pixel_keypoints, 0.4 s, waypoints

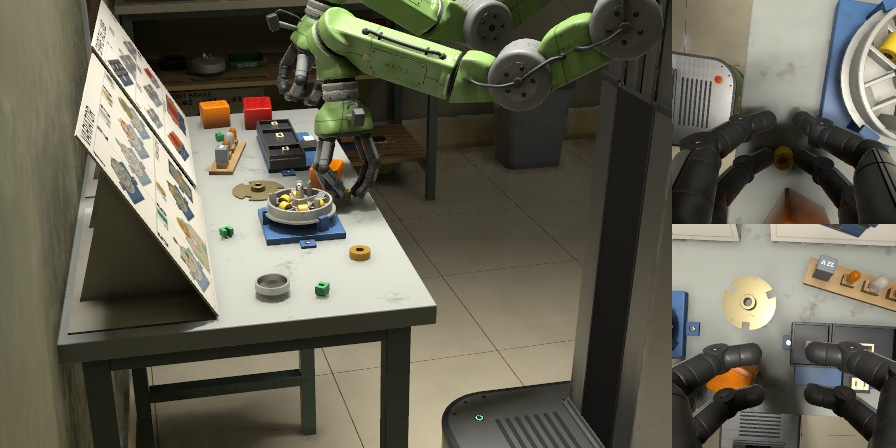R -74 -219 1647, -32 90 30, -26 -38 89, 30, tips 18 -23 131, 18 23 131, -18 23 131, -18 -23 131. L 22 -57 1553, 9 98 16, -95 13 -27, 12, tips 18 14 147, 18 -14 146, -18 -16 147, -18 16 147. Base. Camera 605, -1 -91 -40

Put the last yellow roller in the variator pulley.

R478218500461322499454308501t500500500i500500500m500500500r500500500 L516337500500443500522445498i500499500m500504499r500496499 B500500500
